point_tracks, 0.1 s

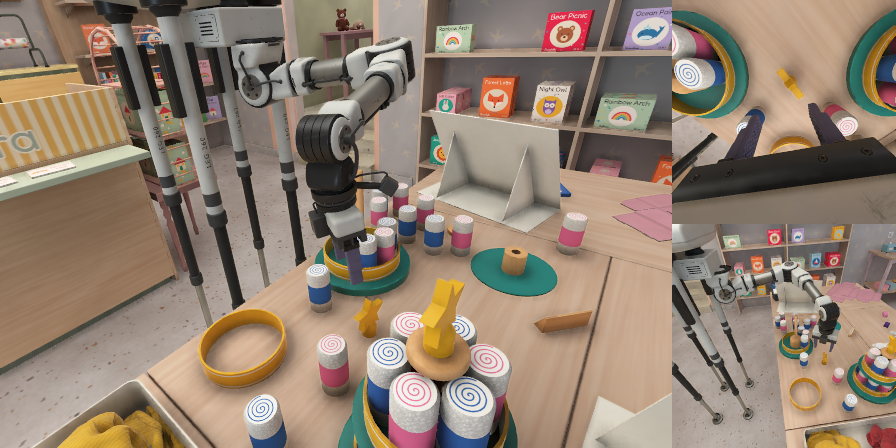R 21 69 608, 17 84 51, 31 45 -84, 66. Base. Camera 1274, -6 -87 -49
0: (335.6, 202.2, 0.546)
1: (339.3, 250.1, 0.644)
2: (356.2, 277.4, 0.572)
base: (0.000, 0.000, 0.000)

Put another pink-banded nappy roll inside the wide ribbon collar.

0: (329.4, 222.2, 0.509)
1: (334.1, 271.4, 0.605)
2: (344.9, 304.6, 0.530)
